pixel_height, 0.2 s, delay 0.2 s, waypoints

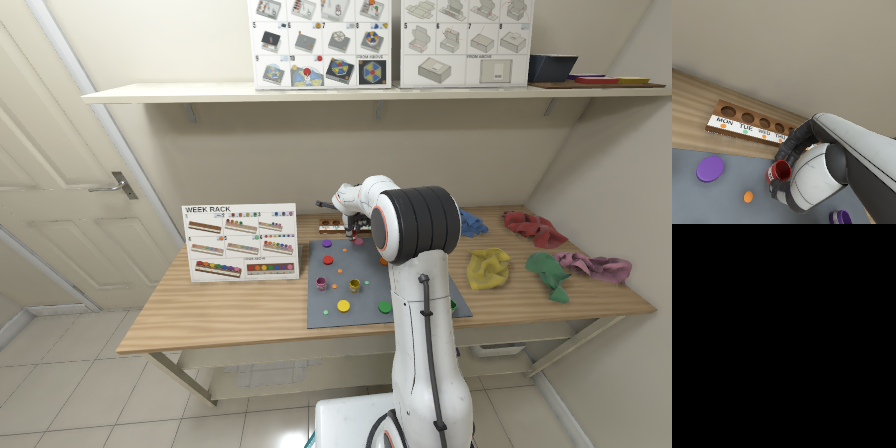R 73 646 736, 1 100 0, 38 0 92, 28, tips 22 42 176, 34 92 178, 9 91 178, -14 60 80, -31 60 73. Base. Camera 736, 0 63 78, 100 0 0

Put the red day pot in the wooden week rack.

R337219104500481500486t501515497i499493498m500492498r500501500l501499500 B500500500
